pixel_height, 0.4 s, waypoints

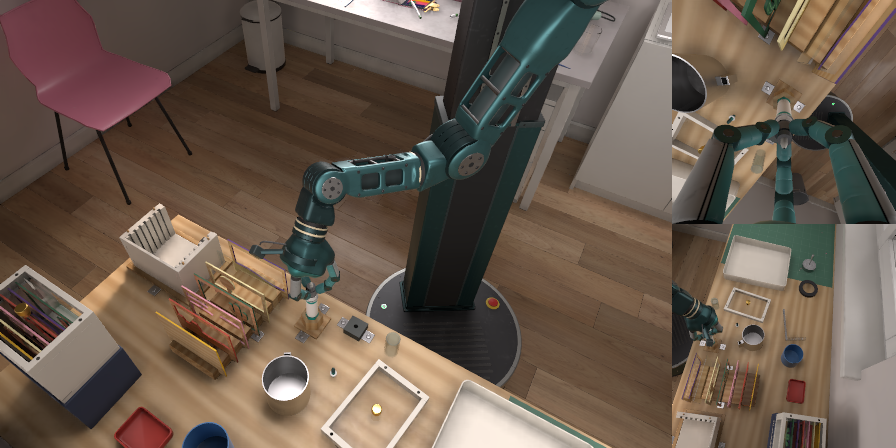R -55 820 539, 1 100 0, 50 0 87, 15, tips 0 -15 151, 14 8 151, -15 8 151. Base. Camera 959, 0 76 65, 100 0 0

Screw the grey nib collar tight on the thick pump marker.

R309287139500544501485t500516491i479488486m521488487 B500500500
